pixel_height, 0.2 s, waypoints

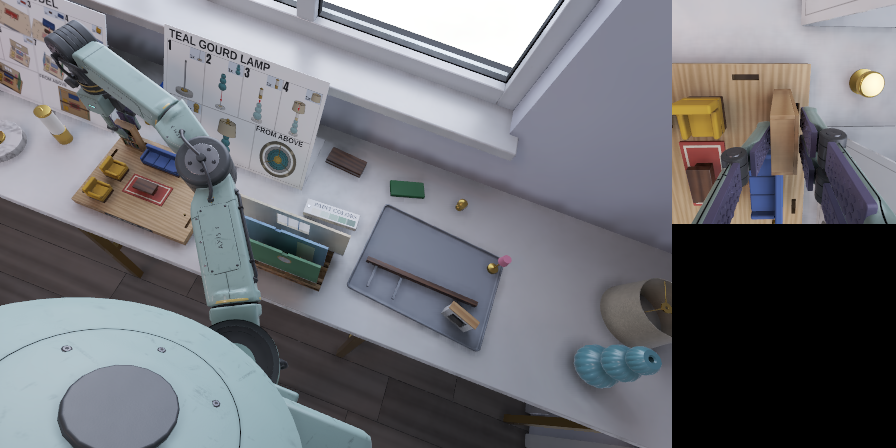R -433 807 624, 2 100 2, 34 -3 94, 28. Base. Camera 911, 11 90 43, 99 -12 0

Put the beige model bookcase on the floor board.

R122120130500500500499
